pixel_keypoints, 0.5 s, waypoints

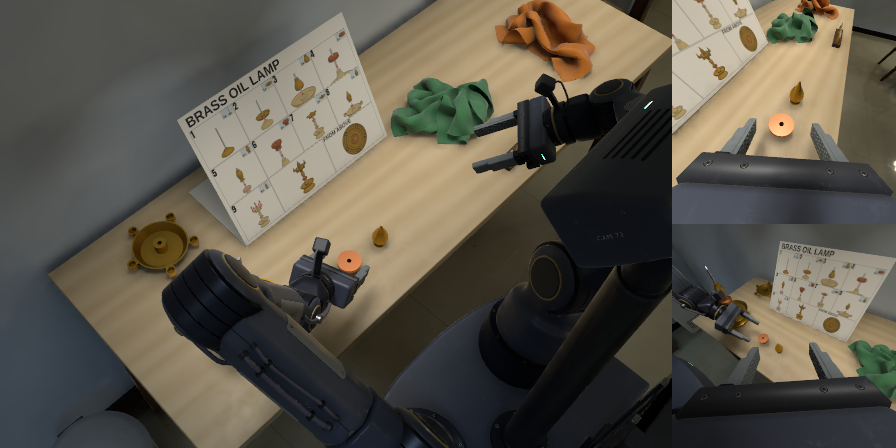R 249 -130 1176, -81 22 54, 14 -83 54, 71. L 13 74 1297, 36 -29 89, 90 37 -25, 78. Base. Camera 1199, 0 -55 -84

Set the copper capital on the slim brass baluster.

R712356500643418500644357500 L490587547534569544490539543 B500500500
